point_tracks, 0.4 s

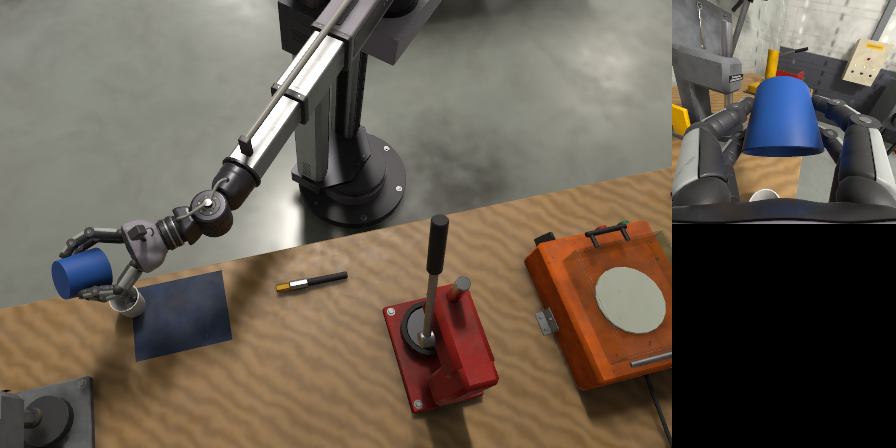R -444 87 877, -87 43 -23, -47 -87 15, 59, tips 19 -38 146, 18 36 147, -18 37 146, -18 -38 146. Camera 1069, 3 -43 -90
0: (146.1, 242.7, 0.905)
1: (88.9, 293.1, 0.871)
2: (71.1, 253.1, 0.882)
3: (0.019, -0.038, 0.146)
4: (0.018, 0.036, 0.147)
5: (-0.018, 0.037, 0.146)
6: (-0.018, -0.038, 0.146)

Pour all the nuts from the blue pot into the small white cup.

0: (145.0, 241.3, 0.899)
1: (86.0, 288.4, 0.867)
2: (71.4, 255.7, 0.877)
3: (0.019, -0.019, 0.142)
4: (0.018, 0.008, 0.140)
5: (-0.018, 0.009, 0.139)
6: (-0.018, -0.010, 0.139)
